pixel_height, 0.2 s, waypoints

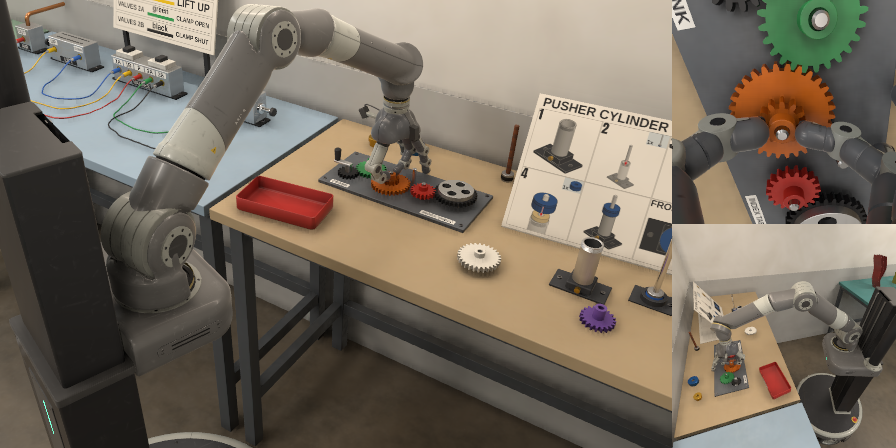R 153 825 1418, 2 100 1, 71 -2 71, 19, tips 0 -24 158, 30 95 176, 0 19 159, -30 94 176. Base. Camera 863, 1 56 83, 100 -2 0

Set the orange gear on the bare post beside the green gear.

R391170050499500501507t500496500i500501500m500504499r500501500
